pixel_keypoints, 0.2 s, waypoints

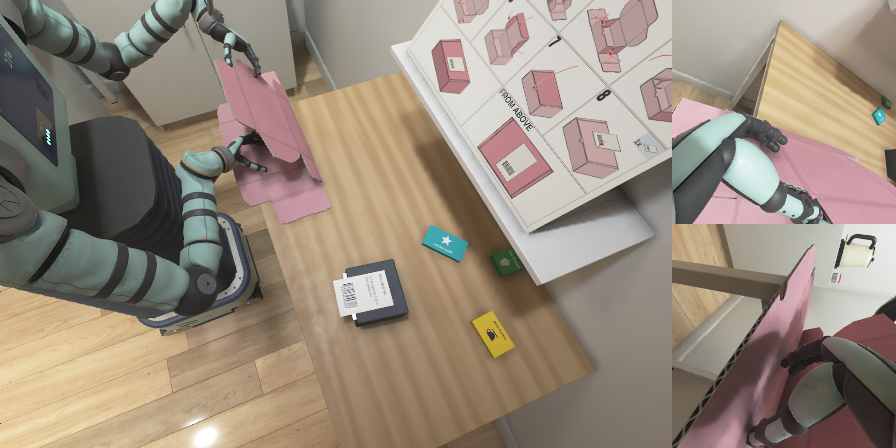R -202 -188 892, 76 13 64, -12 -94 33, 71, tips 12 -3 105, 18 81 105, 3 81 105. L -232 -394 821, 27 96 -12, -64 9 -76, 68, tips 12 1 104, 18 -79 106, 3 -80 105. Base. Camera 1506, 1 -39 -92

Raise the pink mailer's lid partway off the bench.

R384381509427417512426382507t515504500i508498500m500500500 L399203501395258504423271497t500500500i500500500m499502500 B500500500
